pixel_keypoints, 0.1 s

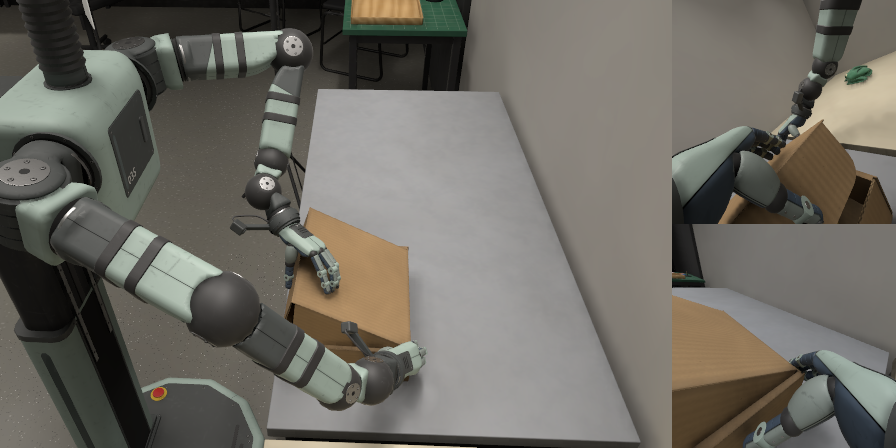R 100 241 1058, -23 21 95, 94 -21 27, 81, tips 13 -11 103, 17 90 103, 3 89 105, -11 90 102. L -51 115 1066, 9 98 17, -83 -3 55, 79, tips 13 7 104, 18 -84 105, 3 -84 106, -11 -85 102. Base. Camera 1702, 0 -78 -63

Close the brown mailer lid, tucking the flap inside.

R575693501527703500577681500t500500501i501496501m500500500r500500500 L468498501456589497493595504t497494502i500500500m500500500r500500500 B500500500
